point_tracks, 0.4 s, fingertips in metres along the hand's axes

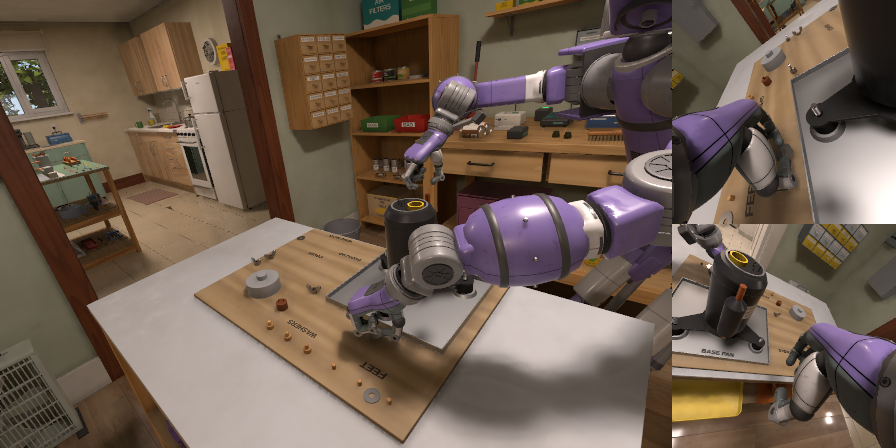R 220 -89 844, 13 90 41, -93 26 -27, 22, tips 17 21 106, 17 73 108, 6 44 74, -10 40 66. L 73 205 614, 10 91 41, 88 11 -46, 10, tips 17 -30 106, 18 -65 107, 6 -44 65, -10 -41 58. Base. Camera 454, -13 -91 -40
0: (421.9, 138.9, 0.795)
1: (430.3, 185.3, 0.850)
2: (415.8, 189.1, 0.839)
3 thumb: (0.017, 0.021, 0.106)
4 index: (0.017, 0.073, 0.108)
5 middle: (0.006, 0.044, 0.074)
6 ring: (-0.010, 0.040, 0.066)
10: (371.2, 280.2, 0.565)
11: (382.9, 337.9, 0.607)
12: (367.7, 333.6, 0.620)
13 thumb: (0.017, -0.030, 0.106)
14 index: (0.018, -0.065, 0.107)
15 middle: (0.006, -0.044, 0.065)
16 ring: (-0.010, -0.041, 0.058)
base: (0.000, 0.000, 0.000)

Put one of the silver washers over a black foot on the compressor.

0: (422.0, 138.7, 0.794)
1: (430.4, 185.1, 0.850)
2: (415.9, 189.0, 0.838)
3 thumb: (0.017, 0.022, 0.106)
4 index: (0.016, 0.073, 0.107)
10: (376.3, 236.9, 0.584)
11: (385.4, 295.7, 0.627)
12: (376.3, 292.5, 0.639)
13 thumb: (0.017, -0.033, 0.104)
14 index: (0.018, -0.061, 0.106)
15 middle: (0.006, -0.045, 0.064)
16 ring: (-0.011, -0.042, 0.057)
